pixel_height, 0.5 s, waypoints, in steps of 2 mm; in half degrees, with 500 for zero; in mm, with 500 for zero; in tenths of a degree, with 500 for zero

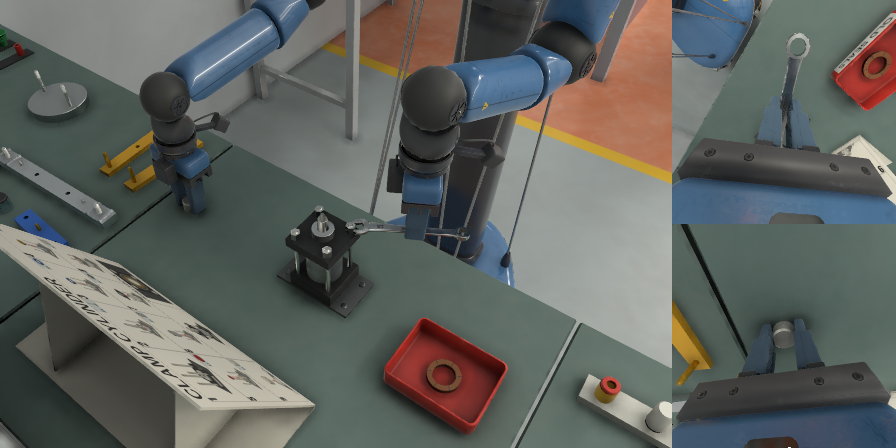R -272 735 725, -2 100 -3, 81 0 -59, 27. L 110 617 554, 0 100 0, -13 0 -99, 13. Base. Camera 1599, -1 74 67, 100 1 0

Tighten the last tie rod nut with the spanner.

R190200432500500500473 L398210500500449500488 B499500500
